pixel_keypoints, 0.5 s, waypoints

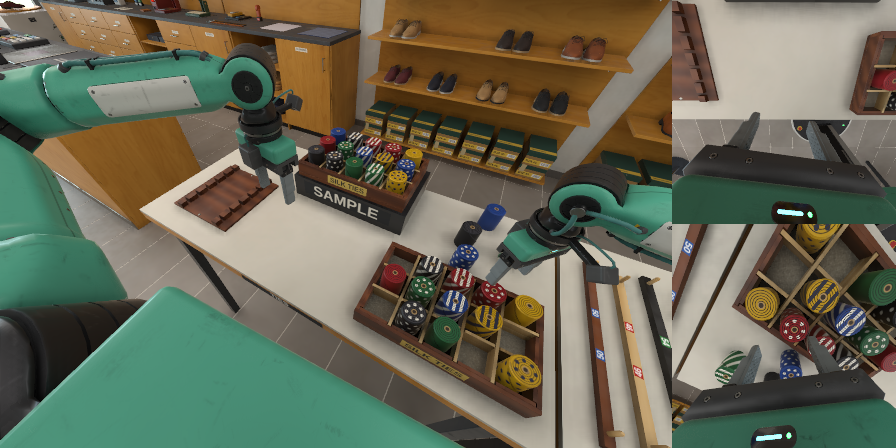R 352 100 500, 0 68 74, -96 22 -20, 69. L -123 -72 510, 0 67 74, 76 49 -44, 70. Base. Camera 563, 0 -67 -74

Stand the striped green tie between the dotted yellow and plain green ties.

R729459635706511614678527611 L428366502 B500500500
